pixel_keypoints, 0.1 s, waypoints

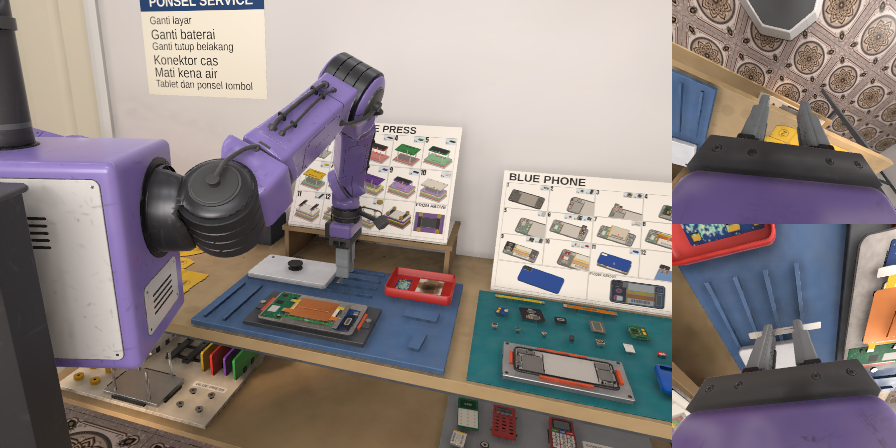R 21 106 1147, -2 95 32, -32 30 -90, 27. L -456 89 930, -1 95 32, -100 -2 2, 40. Camera 527, 1 -95 -32

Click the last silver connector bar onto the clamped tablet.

R483502445485576437482582457 L250478499244568500276569500
